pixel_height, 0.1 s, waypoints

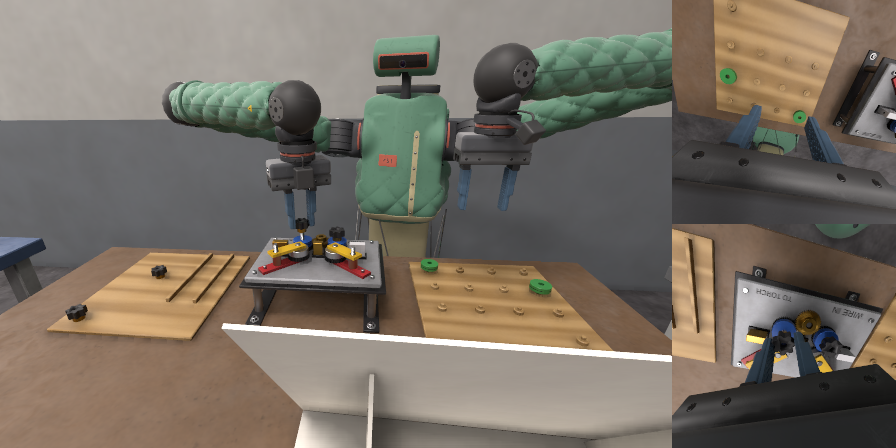R -71 232 582, 0 100 3, 93 -1 36, 27. L 262 187 546, 0 100 0, -100 0 9, 60. Camera 376, 0 38 92, 100 1 0

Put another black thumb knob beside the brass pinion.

R301223136500485500473 L482202189500500500500
